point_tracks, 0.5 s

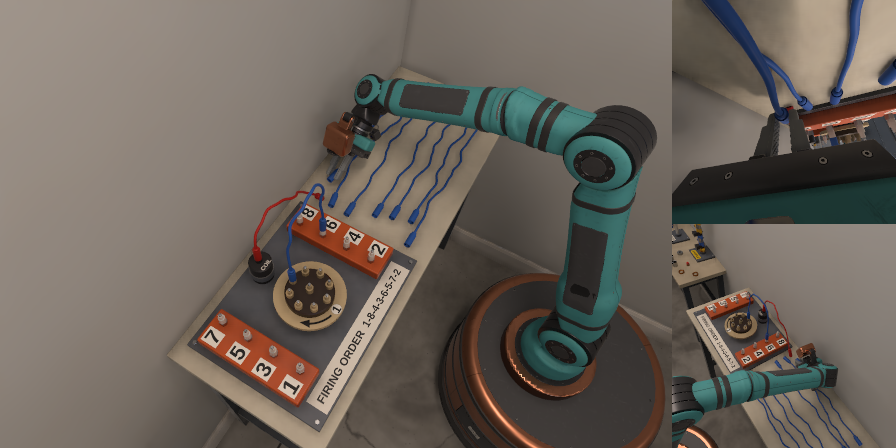R -4 -135 1235, -46 84 27, 79 53 -32, 15. Camera 1014, 2 -54 -84
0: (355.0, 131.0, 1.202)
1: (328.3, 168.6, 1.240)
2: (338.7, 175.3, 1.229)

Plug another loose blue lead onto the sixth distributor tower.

0: (358.5, 148.5, 1.043)
1: (348.9, 189.7, 1.125)
2: (357.0, 191.3, 1.123)
